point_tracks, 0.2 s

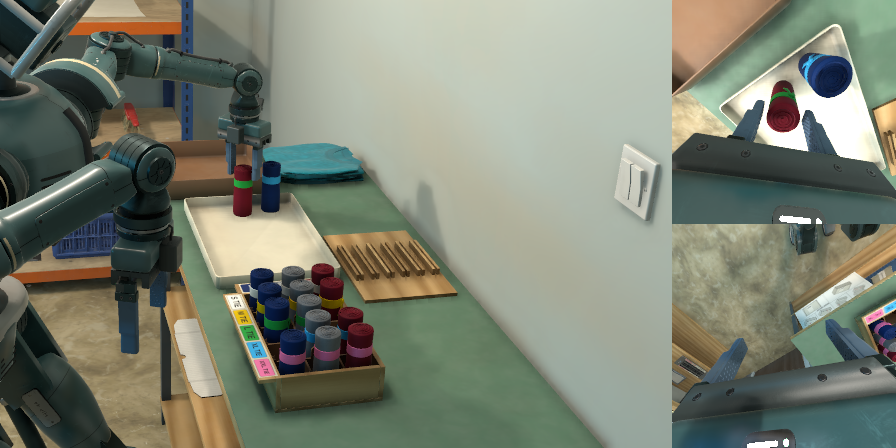R -239 119 1292, -6 91 40, 12 -39 91, 110. L -203 -115 2273, -5 92 40, 87 24 -44, 54. Base. Camera 921, 6 -91 -40
0: (142.3, 231.1, 1.244)
1: (127.8, 344.4, 1.233)
2: (158.2, 294.9, 1.352)
10: (243.7, 118.4, 2.225)
11: (256.8, 174.2, 2.257)
12: (229.1, 166.9, 2.289)
base: (0.000, 0.000, 0.000)

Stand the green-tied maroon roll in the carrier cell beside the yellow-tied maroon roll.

0: (142.3, 231.0, 1.244)
1: (127.8, 344.3, 1.233)
2: (158.2, 294.8, 1.351)
10: (243.7, 118.5, 2.225)
11: (252.7, 173.1, 2.261)
12: (233.2, 168.1, 2.284)
